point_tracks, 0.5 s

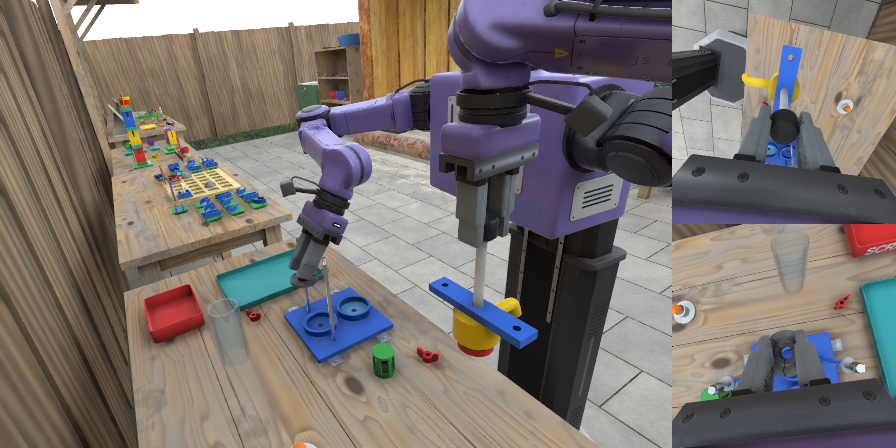R -66 84 726, -41 91 11, -49 -32 81, 27. L 169 5 437, 9 91 41, -86 28 -42, 31. Base. Camera 525, -10 -91 -41
0: (325.9, 209.8, 0.713)
1: (305.3, 272.4, 0.707)
2: (295.1, 262.3, 0.745)
10: (490.1, 120.8, 0.387)
11: (466.5, 234.1, 0.426)
12: (497.8, 221.4, 0.447)
base: (0.000, 0.000, 0.000)

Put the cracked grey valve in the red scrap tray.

0: (259.0, 207.7, 0.701)
1: (233.9, 266.8, 0.711)
2: (232.2, 262.2, 0.728)
10: (489.9, 120.6, 0.387)
11: (476.1, 230.0, 0.432)
12: (488.4, 225.0, 0.440)
